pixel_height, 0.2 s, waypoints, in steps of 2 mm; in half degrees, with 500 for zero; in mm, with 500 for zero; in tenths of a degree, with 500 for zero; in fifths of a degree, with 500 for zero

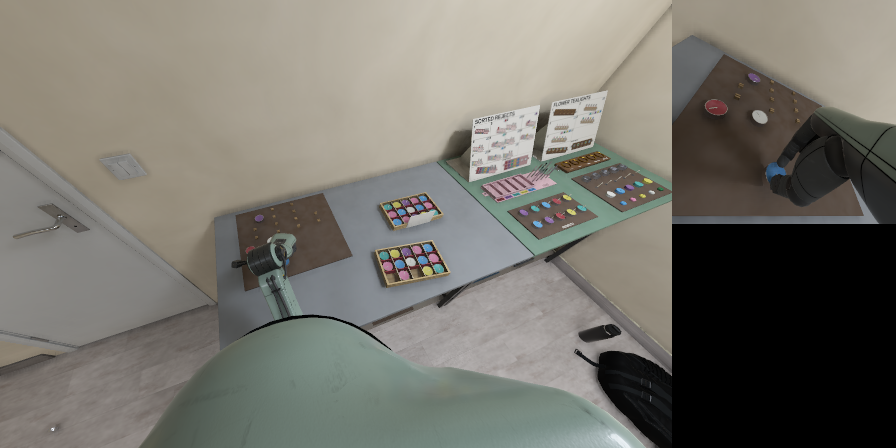R -191 725 406, 0 100 2, 5 -2 100, 5, tips 19 39 148, 22 72 150, 8 54 76, -13 51 68. Base. Head -20 52. Camera 1635, 0 79 62, 100 0 0

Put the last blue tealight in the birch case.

R291257461500504500495t501510497i501490497m500500500r500501499 B500500500 E500500
